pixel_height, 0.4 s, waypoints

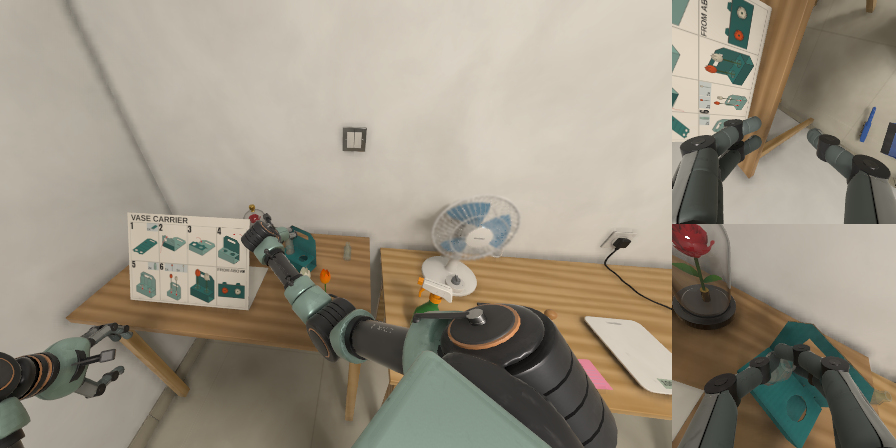R -187 533 667, 11 62 78, 89 -41 20, 1, tips 0 -11 145, 12 -2 142, -12 15 147. L -471 510 234, -8 81 57, 19 58 -79, 50, tips 0 34 145, 12 -33 146, -12 -33 146. Base. Head -43 35. Camera 664, 0 58 82, 100 0 0

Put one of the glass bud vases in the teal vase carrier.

R286237126500500500499t500513494i500498499m500481492 L117353155500500500499t500500500i500500500m500500500 B500500500
